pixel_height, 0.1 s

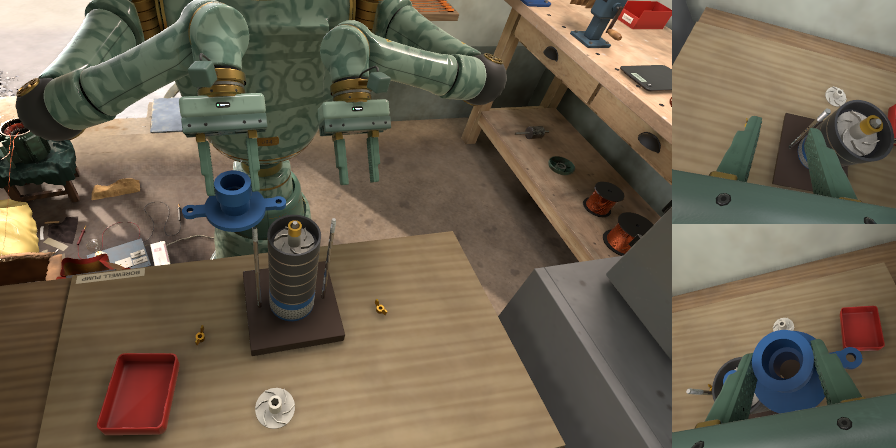R -104 421 438, 17 71 -68, -97 1 -23, 50. L 86 470 531, 16 70 -70, -97 0 -23, 42. Base. Camera 782, 7 74 67, 100 -10 0

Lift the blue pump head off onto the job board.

R195193346500500500490 L327180312500500500500 B500500500
